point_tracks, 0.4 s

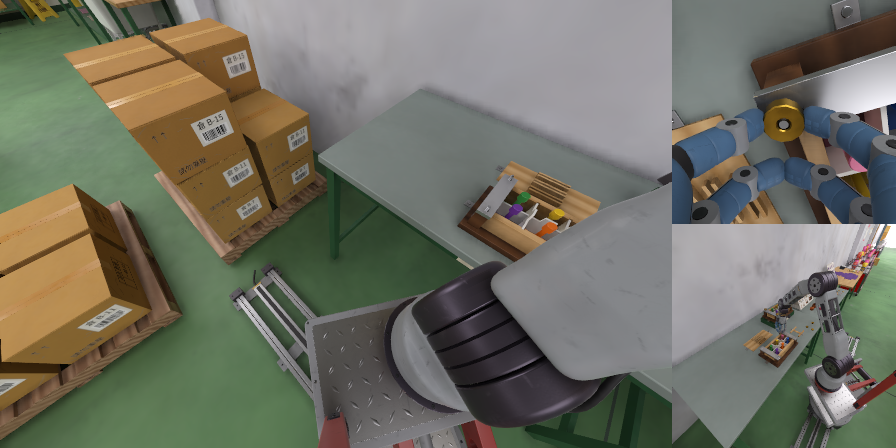R 647 1 508, -6 46 88, -88 39 -27, 21, tips 18 -18 147, 18 19 147, -18 6 143, -18 -6 142. Base. Camera 519, 0 -56 -83
0: (699.5, 192.7, 0.402)
1: (625.0, 220.0, 0.513)
2: (615.2, 227.1, 0.503)
3: (0.018, -0.018, 0.147)
4: (0.018, 0.019, 0.147)
5: (-0.018, 0.006, 0.143)
6: (-0.018, -0.006, 0.142)
base: (0.000, 0.000, 0.000)

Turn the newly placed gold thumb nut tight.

0: (700.0, 193.1, 0.401)
1: (624.2, 219.6, 0.514)
2: (615.9, 228.6, 0.500)
3: (0.018, -0.020, 0.147)
4: (0.018, 0.020, 0.146)
5: (-0.018, 0.007, 0.143)
6: (-0.018, -0.008, 0.143)
